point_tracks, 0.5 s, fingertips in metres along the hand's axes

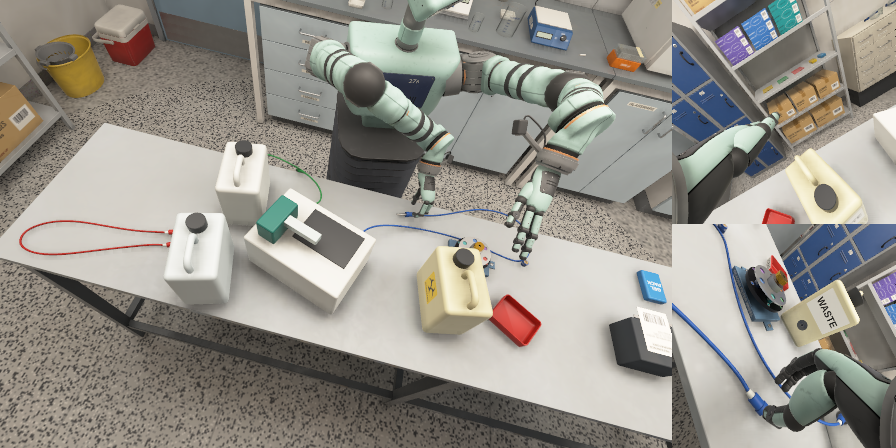R 239 -49 1011, -31 51 80, 9 85 -52, 28, tips 13 19 104, 20 60 105, 6 60 105. L 325 -13 652, -35 47 81, 10 -84 53, 25, tips 47 -87 62, 23 -121 81, 4 -129 86. Base. Camera 853, 11 -52 -85
0: (436.8, 182.2, 0.915)
1: (413.0, 200.2, 1.023)
2: (416.3, 213.4, 0.998)
3 thumb: (0.013, 0.019, 0.104)
4 index: (0.020, 0.060, 0.105)
5 middle: (0.006, 0.060, 0.105)
10: (558.4, 180.8, 0.555)
11: (501.4, 207.0, 0.664)
12: (505.3, 226.2, 0.640)
13 thumb: (0.047, -0.087, 0.062)
14 index: (0.023, -0.121, 0.081)
15 middle: (0.004, -0.129, 0.086)
base: (0.000, 0.000, 0.000)

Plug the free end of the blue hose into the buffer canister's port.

0: (431.7, 188.2, 0.943)
1: (409.0, 205.2, 1.051)
2: (412.3, 218.1, 1.027)
4 index: (0.020, 0.059, 0.106)
5 middle: (0.006, 0.059, 0.105)
10: (558.4, 180.9, 0.555)
11: (501.4, 207.1, 0.664)
12: (505.3, 226.2, 0.640)
13 thumb: (0.046, -0.087, 0.062)
14 index: (0.023, -0.120, 0.082)
15 middle: (0.004, -0.128, 0.087)
